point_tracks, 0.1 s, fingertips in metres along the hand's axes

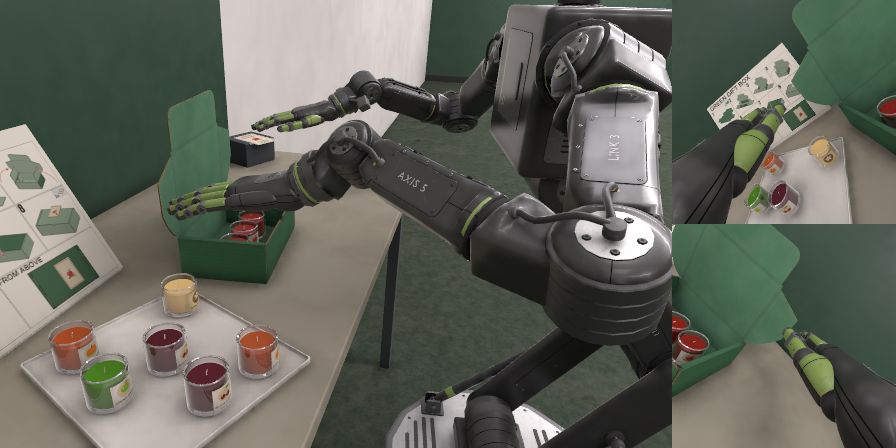R -98 -175 1172, -39 87 31, -90 -29 -32, 30, tips 56 104 75, 27 143 97, 4 153 102, -17 145 98, -40 123 85. L -131 26 695, -34 81 47, 91 42 -6, 30, tips 56 -104 75, 26 -143 97, 4 -153 102, -17 -145 98, -39 -123 85. Base. Camera 1257, 2 -91 -42
0: (312.7, 102.0, 1.134)
1: (303.4, 153.0, 1.180)
2: (284.0, 145.9, 1.164)
3 thumb: (0.056, 0.104, 0.075)
4 index: (0.027, 0.143, 0.097)
5 middle: (0.004, 0.153, 0.102)
6 ring: (-0.017, 0.145, 0.098)
7 little: (-0.040, 0.123, 0.085)
10: (266.0, 168.3, 0.639)
11: (258.2, 249.2, 0.694)
12: (226.6, 234.3, 0.696)
13 thumb: (0.056, -0.104, 0.075)
14 index: (0.026, -0.143, 0.097)
15 middle: (0.004, -0.153, 0.102)
16 ring: (-0.017, -0.145, 0.098)
17 little: (-0.039, -0.123, 0.085)
base: (0.000, 0.000, 0.000)

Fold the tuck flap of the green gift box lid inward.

0: (307.8, 107.8, 1.098)
1: (296.3, 160.0, 1.140)
2: (276.6, 152.2, 1.122)
6 ring: (-0.017, 0.145, 0.097)
10: (257.5, 138.3, 0.661)
11: (249.8, 218.1, 0.718)
12: (220.1, 203.3, 0.721)
13 thumb: (0.055, -0.104, 0.075)
16 ring: (-0.017, -0.144, 0.098)
